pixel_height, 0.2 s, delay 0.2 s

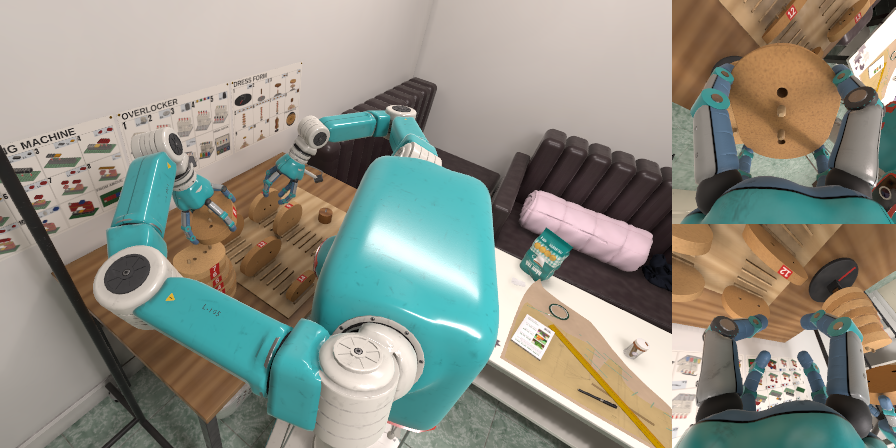R -96 635 848, -45 87 -22, -55 -46 -70, 51, tips 0 -32 123, 32 0 123, 0 33 123, -32 0 123. L -210 566 634, 34 92 19, 47 -34 82, 115, tips 0 66 123, 66 0 124, 0 -63 124, -60 0 124. Base. Camera 917, 9 65 76, 99 -13 0

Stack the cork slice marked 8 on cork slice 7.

R279194240503527477501t500500500i500500500m500501500r500500500 L207223348498531516485t500454496i437502491m497563485r562502483 B500500500
